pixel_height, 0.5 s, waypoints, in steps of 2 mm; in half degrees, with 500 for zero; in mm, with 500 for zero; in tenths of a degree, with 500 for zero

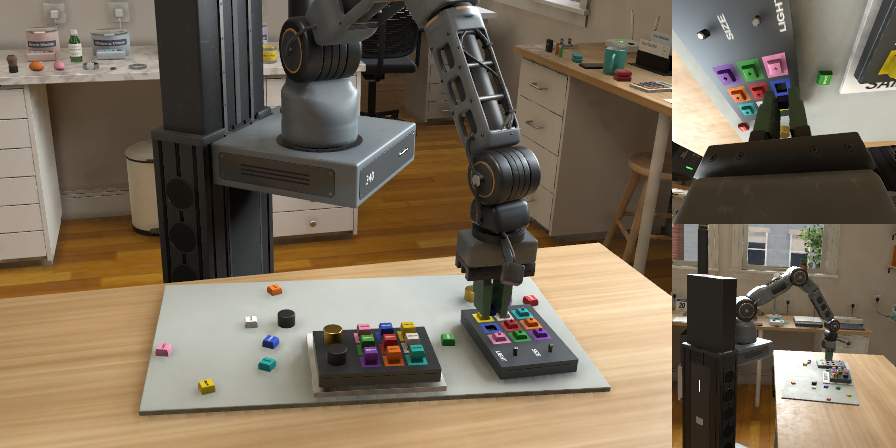R 221 522 980, 0 100 0, -98 0 -19, 14. Base. Camera 1392, 0 38 92, 100 -1 0

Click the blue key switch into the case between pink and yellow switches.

R492307431500499500486 B500500500
